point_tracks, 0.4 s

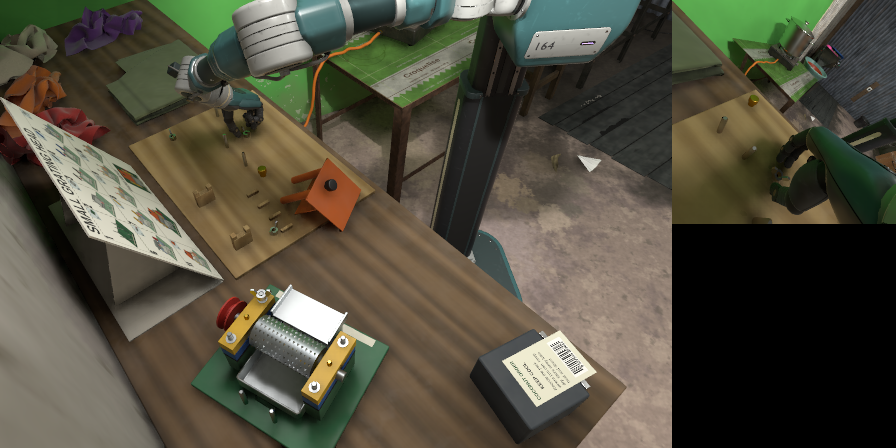R -223 -234 1143, 1 64 77, 62 -60 49, 28, tips 15 25 124, 23 68 125, 6 68 125, -10 40 66, -21 39 60. Base. Camera 1556, -2 -64 -77
0: (234.6, 84.2, 1.051)
1: (236.2, 132.0, 1.131)
2: (250.4, 122.1, 1.155)
3: (0.015, 0.025, 0.124)
4: (0.023, 0.068, 0.125)
5: (0.006, 0.068, 0.125)
6: (-0.010, 0.040, 0.066)
7: (-0.021, 0.039, 0.060)
base: (0.000, 0.000, 0.000)

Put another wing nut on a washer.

0: (235.1, 87.7, 1.058)
1: (236.7, 135.0, 1.138)
2: (250.9, 125.0, 1.161)
3: (0.015, 0.026, 0.124)
5: (0.006, 0.067, 0.125)
